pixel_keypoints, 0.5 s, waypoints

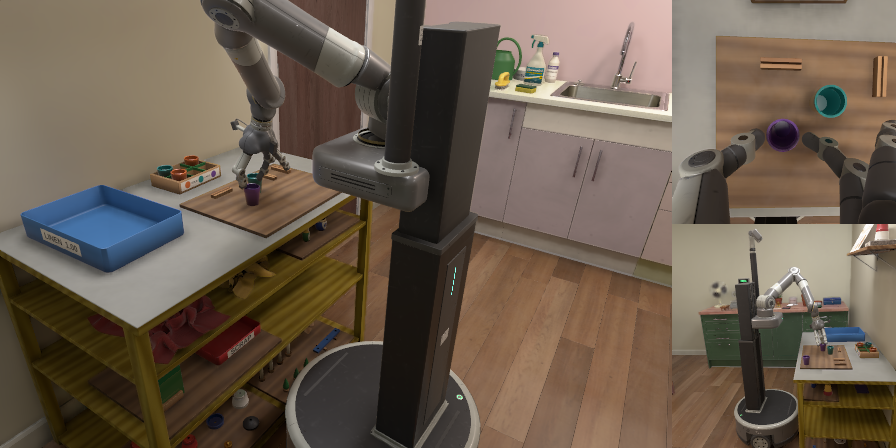R -255 -140 1460, -24 77 59, 57 -38 73, 50, tips 0 -38 176, 30 123 159, 0 35 178, -30 125 157. Base. Camera 1433, 2 -89 -45

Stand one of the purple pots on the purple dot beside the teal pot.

R422390508411444513422437503t500508499i500497503m500488497r500495505 B500500500
